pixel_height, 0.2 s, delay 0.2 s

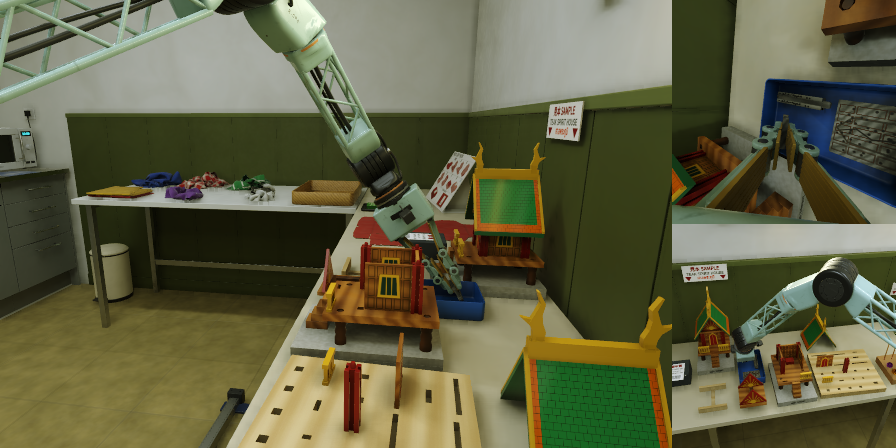R 273 370 962, 57 82 -10, -81 58 13, 8. Camera 427, 0 23 97, 100 0 0

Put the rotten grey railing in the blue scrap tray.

R449283051501500500529
